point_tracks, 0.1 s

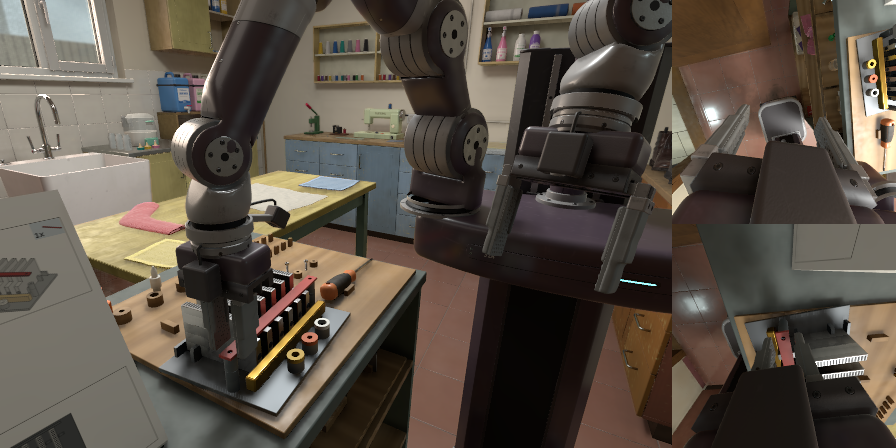R -124 139 448, 0 94 33, -92 -13 38, 29. L 205 35 364, -23 96 13, -64 -25 73, 94. Base. Camera 365, 1 -94 -33
0: (221.6, 246.3, 0.408)
1: (249.1, 343.5, 0.439)
2: (215.7, 333.4, 0.458)
10: (584.0, 136.3, 0.347)
11: (490.0, 241.8, 0.405)
12: (613.9, 280.0, 0.322)
base: (0.000, 0.000, 0.000)

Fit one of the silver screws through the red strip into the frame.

0: (218.7, 212.5, 0.398)
1: (247.2, 314.5, 0.429)
2: (213.1, 305.3, 0.447)
10: (584.3, 136.3, 0.348)
11: (490.2, 241.8, 0.405)
12: (614.2, 279.9, 0.322)
